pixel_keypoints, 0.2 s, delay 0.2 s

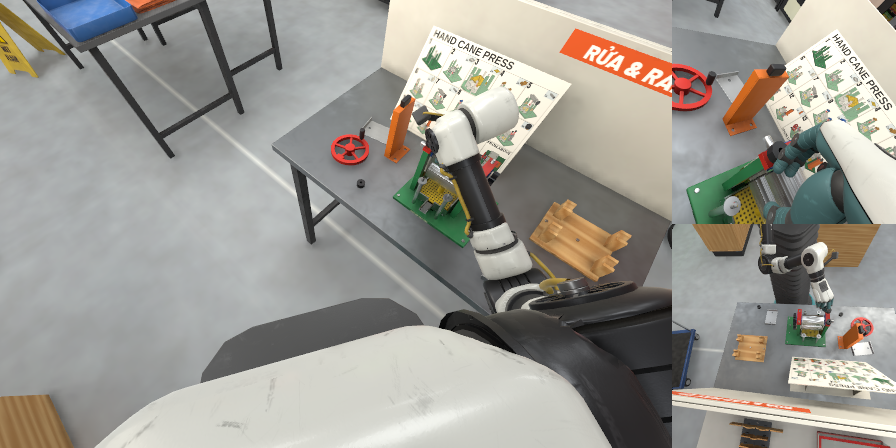R 247 -176 685, 0 48 88, 13 -87 47, 31, tips 15 23 124, 23 66 124, 6 71 125, -10 40 66, -21 39 60. Base. Camera 733, 0 -49 -87

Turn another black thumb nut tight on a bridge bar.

R605324506589400502588373507t500500500i501504501m500500500r500500500l500500500
